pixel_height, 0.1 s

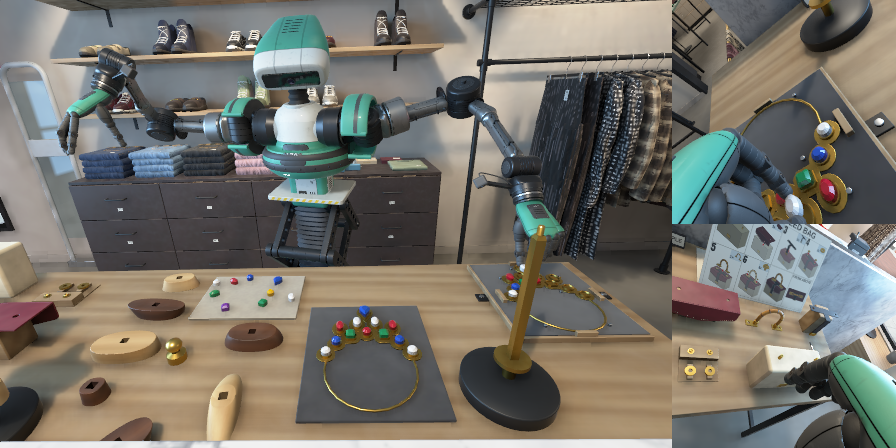R -614 110 845, 0 100 0, -61 0 -79, 96, tips 15 -12 123, 21 106 124, 4 106 125, -13 107 122, -28 104 102. L 408 371 636, -1 100 0, -6 0 100, 7, tips 16 -32 125, 15 -64 126, 6 -44 65, -10 -43 57, -22 -41 52. Base. Camera 421, -1 38 93, 100 3 0

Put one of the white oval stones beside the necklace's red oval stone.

R096145312 L523264047500500500493t501491498i502509497m500500500r500500500l500500500 B500500500
